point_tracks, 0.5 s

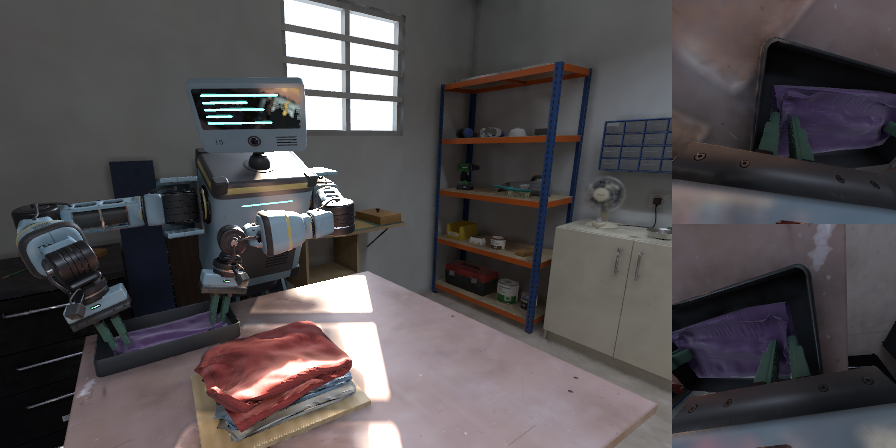R -489 266 779, 26 91 33, -83 38 -41, 14. L -306 242 890, -21 97 9, -85 -13 -52, 14. Base. Camera 1330, -2 -98 -22
0: (92.7, 296.3, 0.740)
1: (126.9, 336.8, 0.787)
2: (110.4, 344.7, 0.772)
10: (224.7, 272.1, 0.879)
11: (209.7, 316.8, 0.881)
12: (223.1, 316.7, 0.898)
base: (0.000, 0.000, 0.000)

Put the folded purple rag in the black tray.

0: (89.3, 287.9, 0.734)
1: (121.4, 330.7, 0.779)
2: (104.4, 338.0, 0.764)
10: (224.9, 264.4, 0.875)
11: (211.6, 309.6, 0.880)
12: (226.2, 309.0, 0.899)
